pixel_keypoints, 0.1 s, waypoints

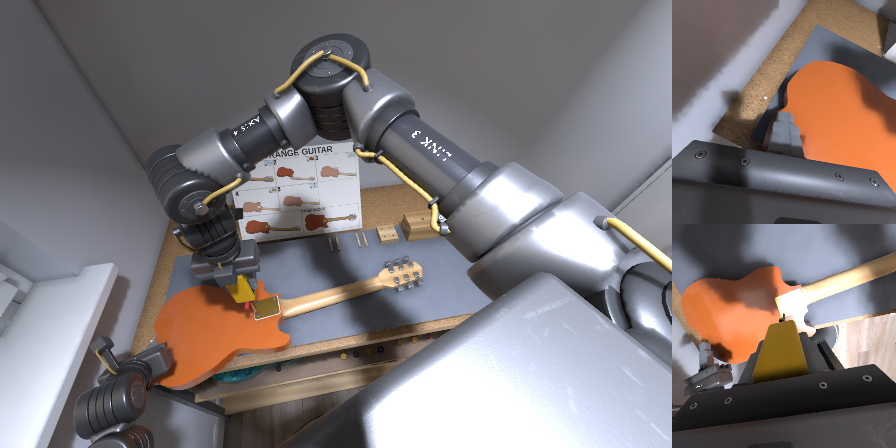R -202 129 576, 0 66 76, 98 -14 12, 42. L -431 293 638, -32 -1 95, 89 -34 30, 0. Base. Camera 747, 0 -66 -75

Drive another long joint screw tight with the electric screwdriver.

R387538502393590503418584501 L299725505323681504314687504 B500500500
